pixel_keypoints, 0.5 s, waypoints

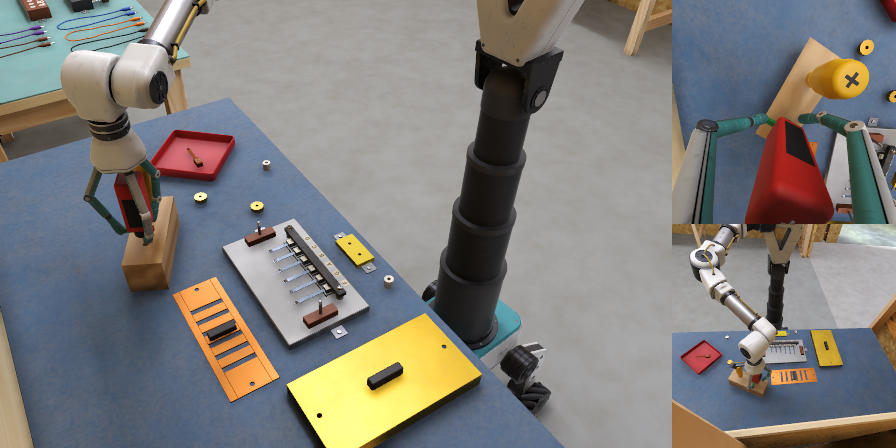R -350 7 1039, 0 75 67, 99 -7 8, 52, tips 0 -34 200, 28 16 199, -27 16 199. Base. Camera 808, 0 -75 -67

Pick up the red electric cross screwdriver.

R290425500296506502317504499t500515496i481489495m519489495 B500500500
